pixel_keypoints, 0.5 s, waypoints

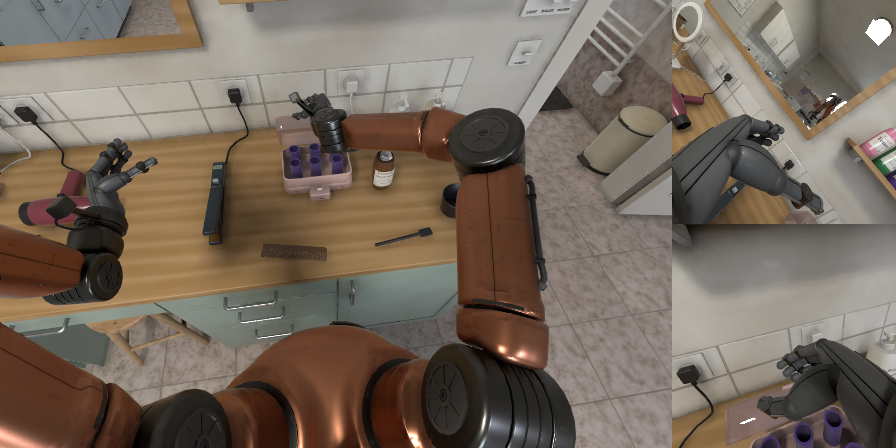R -87 -294 798, -70 -10 70, 52 -74 42, 40, tips 13 13 105, 18 66 105, 3 65 106, -10 67 102. L -341 -119 524, 53 -78 33, 83 38 -41, 81, tips 13 10 103, 18 -89 104, 3 -89 105, -11 -90 102. Camera 756, 0 -52 -85

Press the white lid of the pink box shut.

R499373503460391506476368509t500500500i500500500m500500500r499499499 L242475500
